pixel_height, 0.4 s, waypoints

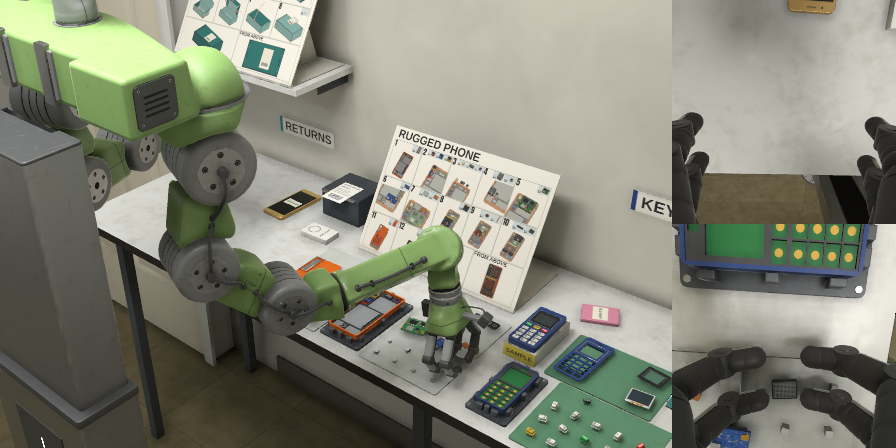R 192 1060 1270, 14 99 -10, -59 0 -81, 24, tips 18 -20 131, 18 20 130, -18 20 131, -18 -20 131. L -315 913 1818, 0 100 0, 75 0 -66, 126, tips 18 74 147, 18 -74 147, -18 -74 147, -18 74 147. Base. Camera 1077, -2 50 86, 100 3 0

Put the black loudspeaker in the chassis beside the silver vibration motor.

R454368011500500500489t500506500i500495500m500495500r500505500 L214172164 B500500500
